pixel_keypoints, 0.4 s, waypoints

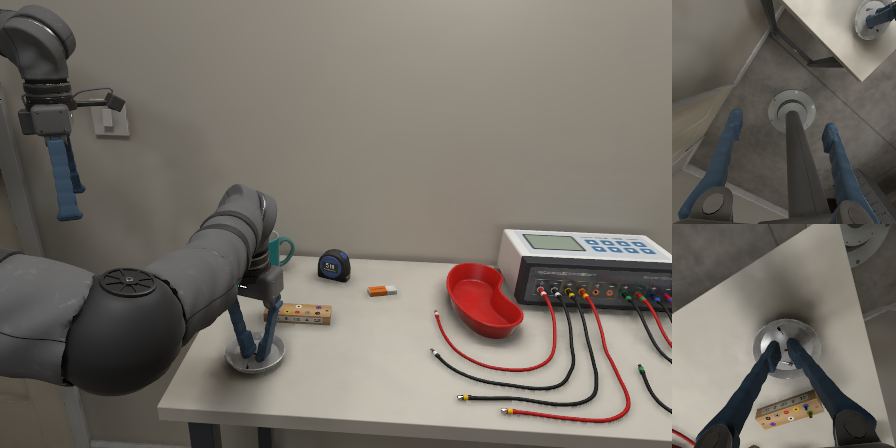R -138 217 785, -1 92 39, -93 -15 33, 10. L -448 -42 773, -2 92 39, 43 36 -83, 124. Camera 1347, 2 -92 -39

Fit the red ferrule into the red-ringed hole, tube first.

R414597501427691500410684502
